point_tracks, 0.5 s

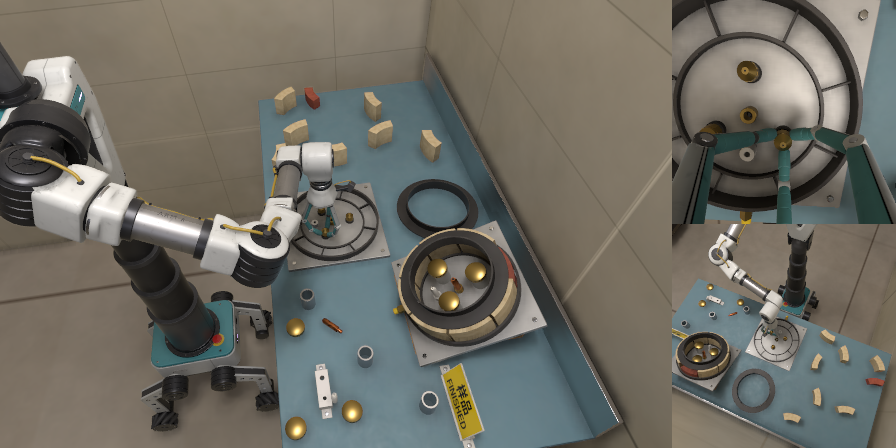R -31 21 1325, 4 63 78, -29 75 -59, 19, tips 0 -17 198, 13 7 199, -14 8 199. Base. Camera 1086, -4 -62 -78
0: (322.0, 203.3, 1.232)
1: (326.4, 225.1, 1.336)
2: (322.5, 234.9, 1.314)
3: (0.000, -0.017, 0.198)
4: (0.013, 0.007, 0.199)
5: (-0.014, 0.008, 0.199)
base: (0.000, 0.000, 0.000)

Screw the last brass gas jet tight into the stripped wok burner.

0: (322.2, 203.3, 1.233)
1: (328.0, 228.7, 1.329)
2: (320.8, 231.0, 1.324)
3: (0.000, -0.004, 0.194)
4: (-0.006, -0.004, 0.192)
5: (0.004, -0.003, 0.192)
